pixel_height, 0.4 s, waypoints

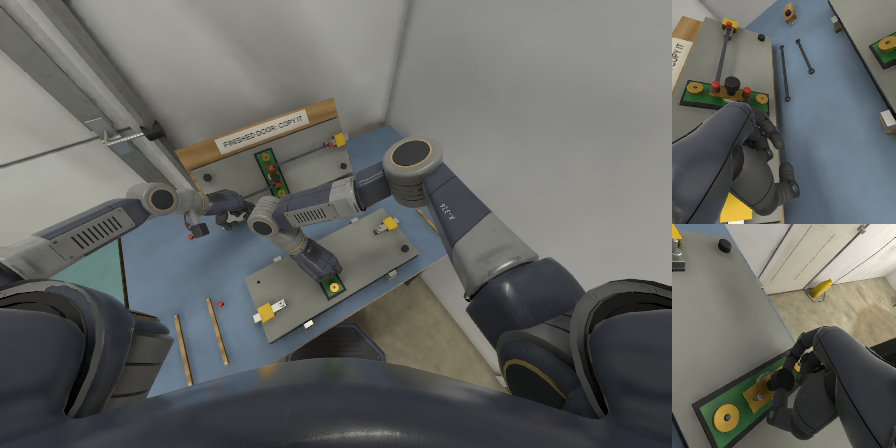R -35 617 211, 0 100 0, 88 0 -48, 11, tips 18 28 107, 19 64 108, 7 44 71, -10 40 63, -21 39 57. L -278 583 341, 0 100 0, -71 0 -71, 8, tips 17 -31 106, 18 -64 108, 6 -43 74, -10 -40 66, -22 -39 59. Base. Head 0 60. Camera 692, 0 87 50, 100 0 0

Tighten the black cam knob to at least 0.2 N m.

R322266075500555501489t501516494i501485493m500500495r500500496l500501496 L241221109500500500499t500500499i499501500m500500500r500500499l500500500 B500500500 E500499
